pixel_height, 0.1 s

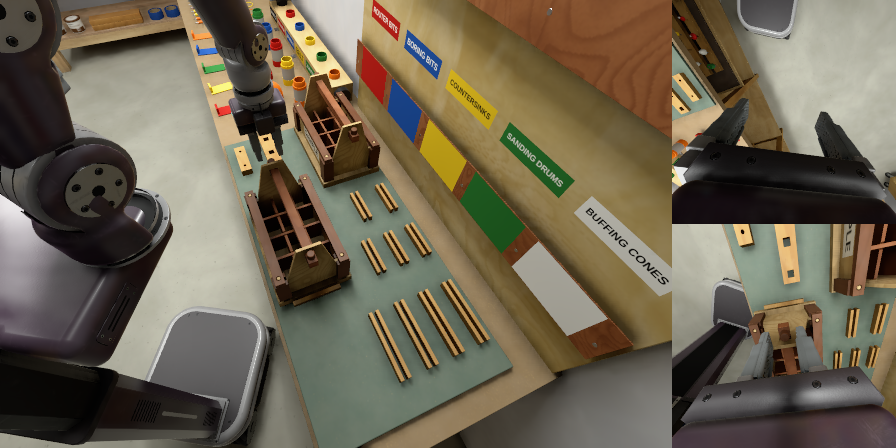R -144 470 501, 0 100 0, 92 0 39, 34. L -613 379 595, 0 100 0, -99 0 13, 94. Base. Camera 679, 0 83 55, 100 0 0

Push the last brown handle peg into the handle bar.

R263139243500500500522 L037084300500500500500 B500500500
